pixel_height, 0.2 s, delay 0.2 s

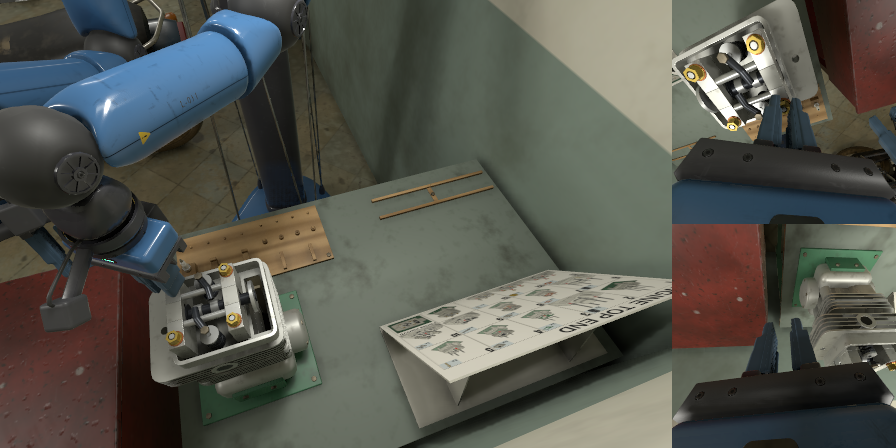R -367 440 222, 22 91 -36, 85 0 52, 20. L -217 411 178, 0 100 -1, -97 0 25, 12. Base. Camera 714, 0 84 54, 100 -1 0

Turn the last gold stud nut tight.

R076259274 L164280302500496500515 B500500500
